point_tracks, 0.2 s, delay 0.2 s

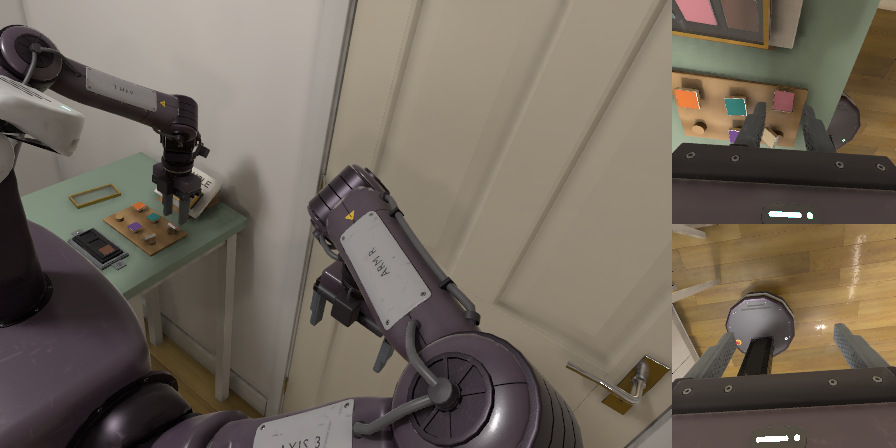R 18 173 711, -17 77 61, 78 48 -40, 110. L -388 -23 1142, -22 82 54, 83 44 -33, 39. Base. Camera 1663, 17 -77 -61
0: (362.8, 282.3, 0.638)
1: (313.8, 313.8, 0.737)
2: (382.0, 363.9, 0.685)
10: (176.3, 170.2, 1.078)
11: (183.3, 219.0, 1.133)
12: (165.6, 208.3, 1.152)
base: (0.000, 0.000, 0.000)

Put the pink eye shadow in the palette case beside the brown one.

0: (362.8, 282.5, 0.637)
1: (313.7, 313.9, 0.737)
2: (382.0, 364.1, 0.685)
10: (180.9, 170.9, 1.088)
11: (186.0, 219.7, 1.140)
12: (170.5, 208.0, 1.164)
base: (0.000, 0.000, -0.001)
